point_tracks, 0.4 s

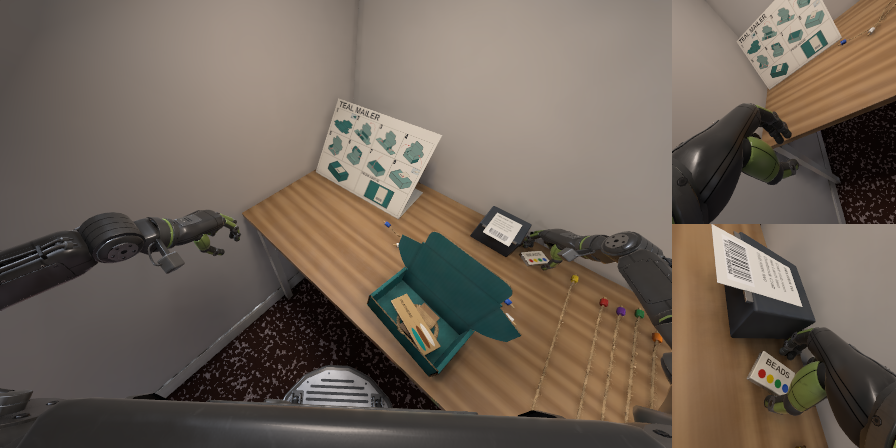R 630 97 703, 9 61 79, -9 -78 62, 64, tips 16 6 124, 24 85 125, 6 86 125, -10 40 66, -22 39 59. L -277 49 568, 10 51 85, -52 76 -39, 31, tips 15 -24 125, 24 -70 125, 6 -70 125, -10 -40 66, -21 -39 60. Base. Head 2 50. Camera 1416, 0 -64 -77
0: (563.0, 231.6, 0.608)
1: (544.9, 266.0, 0.677)
2: (527.6, 242.7, 0.729)
3: (0.016, 0.006, 0.124)
4: (0.024, 0.085, 0.125)
5: (0.006, 0.086, 0.125)
6: (-0.010, 0.040, 0.066)
7: (-0.022, 0.039, 0.059)
10: (196.4, 217.2, 0.466)
11: (218.5, 250.6, 0.558)
12: (232.9, 234.6, 0.579)
13: (0.015, -0.024, 0.125)
14: (0.024, -0.070, 0.125)
15: (0.006, -0.070, 0.125)
16: (-0.010, -0.040, 0.066)
17: (-0.021, -0.039, 0.060)
base: (0.000, 0.000, 0.000)
head: (0.035, 0.874)

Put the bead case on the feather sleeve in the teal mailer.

0: (561.7, 233.0, 0.611)
1: (543.8, 266.8, 0.679)
2: (527.0, 244.2, 0.730)
3: (0.015, 0.008, 0.124)
4: (0.024, 0.084, 0.125)
10: (196.2, 217.2, 0.466)
11: (218.2, 250.6, 0.558)
12: (232.8, 234.6, 0.579)
13: (0.015, -0.023, 0.125)
